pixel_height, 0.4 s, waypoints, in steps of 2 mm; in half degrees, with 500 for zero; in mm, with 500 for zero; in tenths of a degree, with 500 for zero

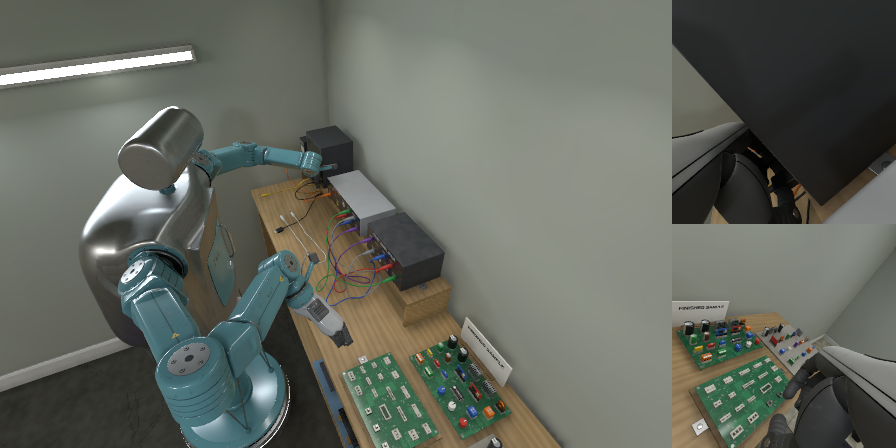R -29 719 481, 16 98 14, 68 0 -73, 11, tips 17 28 106, 18 66 108, 7 43 74. L -115 801 1281, 11 98 16, 34 11 -93, 5, tips 15 -34 105, 18 -61 108, 7 -45 63. Base. Camera 1743, -2 62 78, 100 4 0

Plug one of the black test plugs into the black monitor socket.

R336335511500500500501t499500499i500501500m500500500 L318184471499501499495t506479488i506523484m500501500 B500499500
